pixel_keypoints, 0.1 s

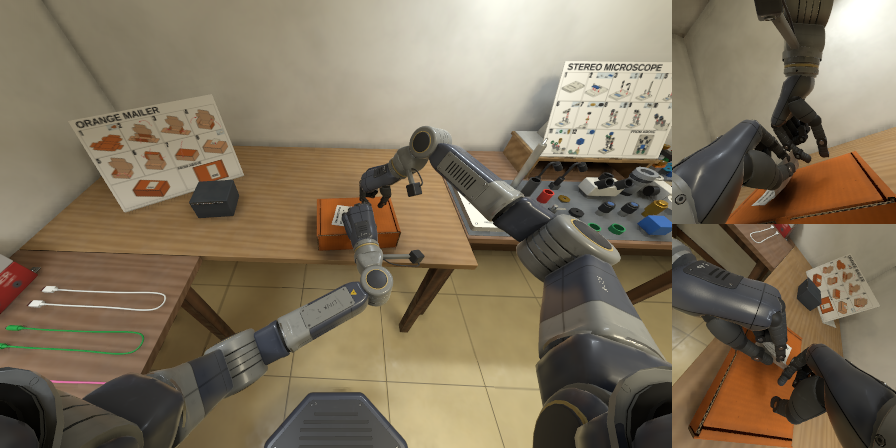R 108 -59 702, 9 54 84, -98 -9 16, 9, tips 15 27 125, 18 58 124, 6 44 74, -10 40 66, -21 39 60. L 74 -33 672, 2 -26 97, 24 94 24, 0, tips 18 -41 124, 15 -59 127, 6 -45 63, -10 -43 56, -22 -42 51. Base. Head 0 48. Camera 1359, 0 -67 -75

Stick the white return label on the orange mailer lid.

R525418540531460536519460536t500500500i498512502m500500500r499500500l500500500 L532508505528495504527485505t500488496i504520493m500500500r500500500l500500500 B500500500 E501500
